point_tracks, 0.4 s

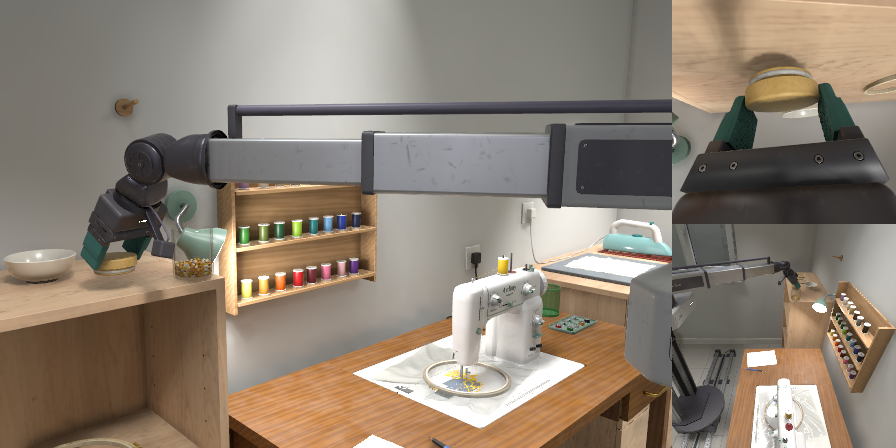R -356 45 915, -49 77 41, -50 13 -85, 68. Base. Camera 602, 0 -99 -15
0: (138.8, 191.8, 0.866)
1: (134.3, 246.3, 0.952)
2: (88.2, 255.9, 0.877)
base: (0.000, 0.000, 0.000)

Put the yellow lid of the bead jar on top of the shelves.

0: (140.4, 211.1, 0.869)
1: (132.8, 263.5, 0.953)
2: (92.2, 273.3, 0.886)
